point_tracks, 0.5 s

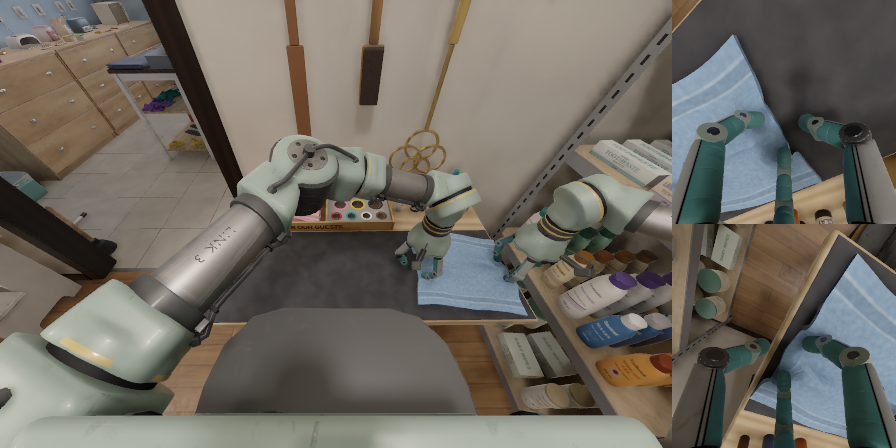R 456 113 585, 0 66 75, -100 -5 3, 44, tips 0 -27 147, 28 16 147, -27 16 148. L 214 105 594, 0 66 75, -100 -5 4, 46, tips 0 27 147, 29 -17 148, -28 -16 147. Base. Head 0 49. Camera 539, 0 -66 -75
0: (541.6, 238.3, 0.495)
1: (522.2, 266.8, 0.584)
2: (496.9, 265.5, 0.586)
3: (0.000, -0.027, 0.147)
4: (0.028, 0.016, 0.147)
5: (-0.027, 0.016, 0.148)
10: (430.1, 234.6, 0.504)
11: (403.0, 261.9, 0.595)
12: (428.1, 263.3, 0.593)
13: (0.000, 0.027, 0.147)
14: (0.029, -0.017, 0.148)
15: (-0.028, -0.016, 0.147)
base: (0.000, 0.000, 0.000)
head: (0.000, 0.849)

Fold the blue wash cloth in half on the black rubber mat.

0: (543.8, 240.7, 0.487)
1: (524.3, 269.5, 0.576)
2: (497.8, 267.6, 0.579)
3: (0.000, -0.031, 0.147)
5: (-0.027, 0.016, 0.147)
10: (428.3, 229.9, 0.510)
11: (400.9, 257.3, 0.602)
12: (426.7, 259.4, 0.599)
13: (0.000, 0.030, 0.147)
14: (0.028, -0.016, 0.147)
15: (-0.029, -0.016, 0.147)
